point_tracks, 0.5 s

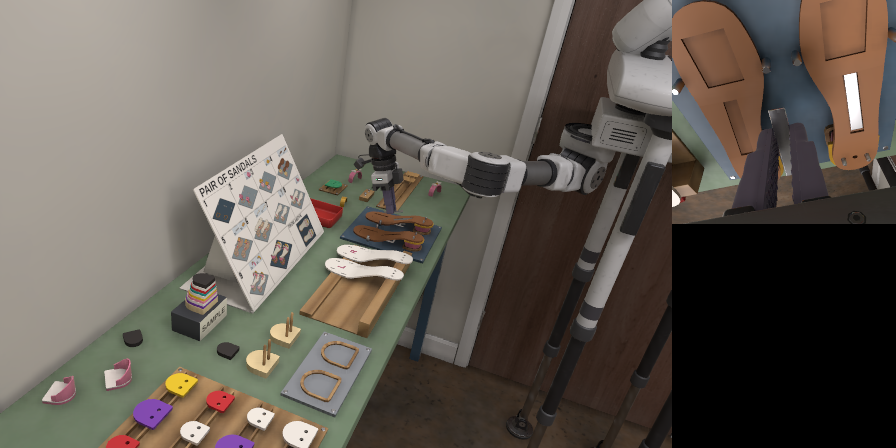R 157 -45 1560, 18 92 36, 38 -40 83, 11. Base. Camera 761, 11 -88 -47
0: (383.9, 167.2, 1.517)
1: (388.4, 209.3, 1.547)
2: (391.7, 205.2, 1.573)
base: (0.000, 0.000, 0.000)

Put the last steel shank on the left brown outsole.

0: (378.3, 185.8, 1.493)
1: (385.2, 227.9, 1.521)
2: (388.3, 223.9, 1.544)
